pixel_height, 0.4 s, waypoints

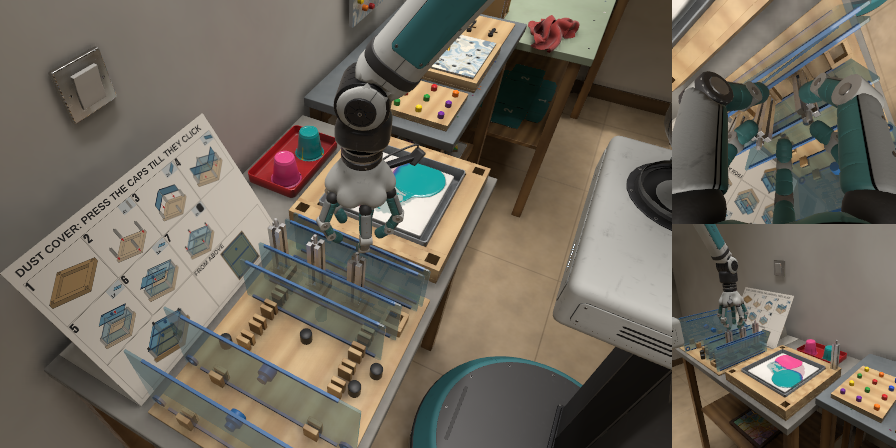R 37 599 546, 0 100 1, -47 1 -88, 56, tips 0 -36 146, 34 -11 146, 21 29 147, -21 29 147, -34 -11 147. Base. Camera 777, 0 73 68, 100 0 0

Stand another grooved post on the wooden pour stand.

R356244177499500500501t500501500i500500500m500500500r500500500l501500500 B500500500
